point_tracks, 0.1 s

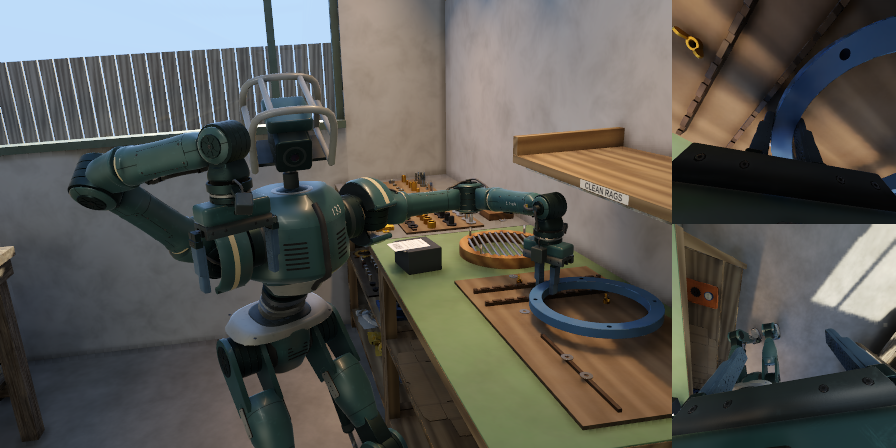R -152 79 858, 7 96 28, -80 22 -56, 110. L 524 157 1343, 7 96 28, 55 19 -81, 28. Base. Camera 623, -7 -96 -28
0: (230.4, 199.5, 0.824)
1: (274.8, 262.0, 0.895)
2: (201.2, 284.3, 0.822)
10: (547.2, 240.3, 1.309)
11: (553.9, 288.9, 1.324)
12: (537.2, 283.3, 1.362)
base: (0.000, 0.000, 0.000)

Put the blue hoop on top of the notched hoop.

0: (230.2, 199.5, 0.825)
1: (274.6, 262.0, 0.895)
2: (200.9, 284.3, 0.822)
10: (527.2, 235.3, 1.348)
11: (529.9, 281.0, 1.373)
12: (522.4, 279.1, 1.388)
